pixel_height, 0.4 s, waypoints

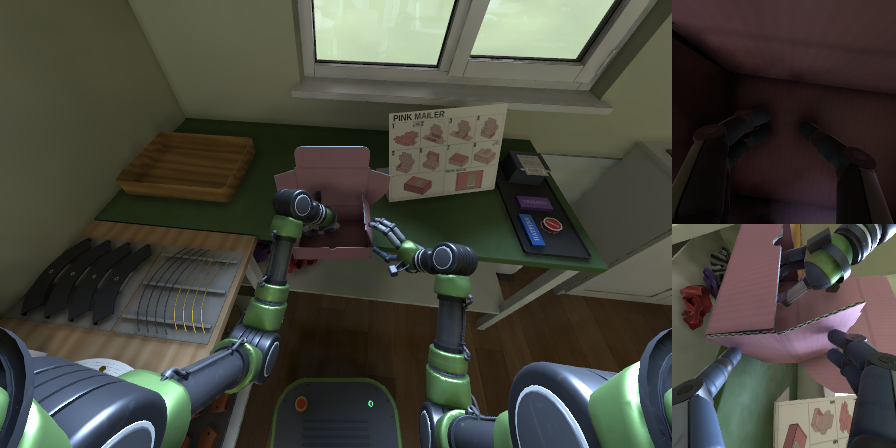R 118 612 426, -70 20 68, -11 -98 17, 95, tips 0 -57 145, 12 55 147, -12 55 147. L -51 665 491, -7 94 34, 100 6 5, 31, tips 0 24 146, 12 -23 147, -12 -24 146. Base. Head 0 52. Camera 687, 0 79 61, 100 0 0

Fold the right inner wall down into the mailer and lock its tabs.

R372237074501498489490t500505500i500495500m500495500 L320230015500500500502t500501500i500500500m500499502 B500500500
